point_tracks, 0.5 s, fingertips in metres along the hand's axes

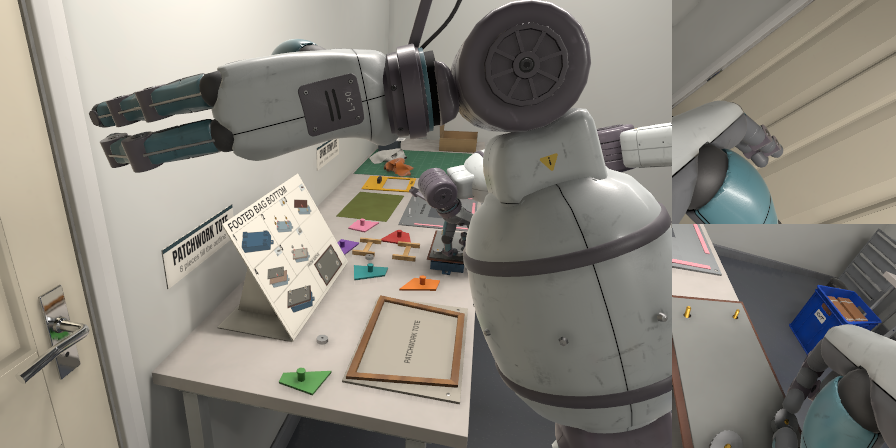R 353 88 1382, 1 93 37, 89 -17 41, 8, tips 24 38 133, 27 76 135, 8 56 79. L -119 -106 408, -73 -16 67, 65 -45 61, 119, tips 21 14 152, 30 -130 154, 6 -130 154. Base. Camera 636, -1 -93 -36
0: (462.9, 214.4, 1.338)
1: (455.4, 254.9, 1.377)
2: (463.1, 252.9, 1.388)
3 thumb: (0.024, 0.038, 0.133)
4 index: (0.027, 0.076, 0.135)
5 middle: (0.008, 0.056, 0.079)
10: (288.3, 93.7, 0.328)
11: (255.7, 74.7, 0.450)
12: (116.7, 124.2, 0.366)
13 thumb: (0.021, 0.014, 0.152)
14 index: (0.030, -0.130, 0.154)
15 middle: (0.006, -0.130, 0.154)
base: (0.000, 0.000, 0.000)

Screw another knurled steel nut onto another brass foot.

0: (462.6, 214.6, 1.339)
1: (455.2, 255.2, 1.377)
2: (462.7, 252.9, 1.390)
3 thumb: (0.024, 0.037, 0.133)
4 index: (0.026, 0.077, 0.135)
10: (287.5, 93.5, 0.328)
11: (255.3, 74.5, 0.451)
12: (116.3, 123.8, 0.366)
13 thumb: (0.021, 0.013, 0.152)
